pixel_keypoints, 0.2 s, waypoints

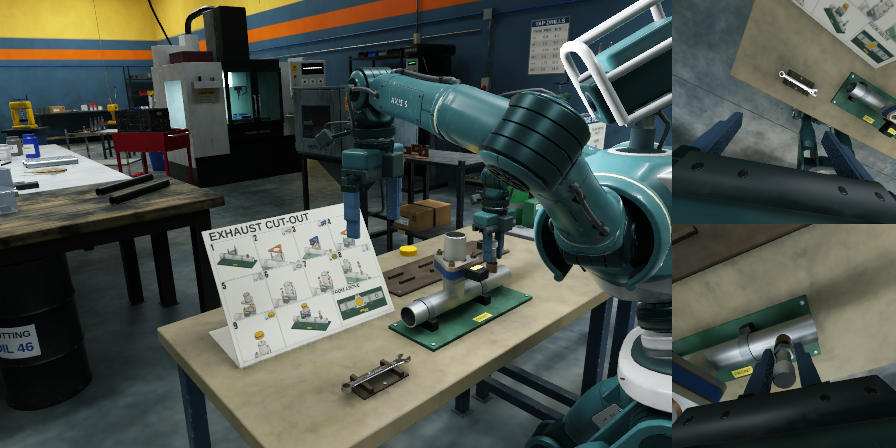R 409 82 1250, 4 96 29, 84 -19 50, 29. L 63 -5 782, 4 96 28, 60 -25 76, 110. Base. Camera 554, -4 -96 -28

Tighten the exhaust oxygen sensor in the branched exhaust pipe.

R657479500652549493657540506 L536384499 B500500500
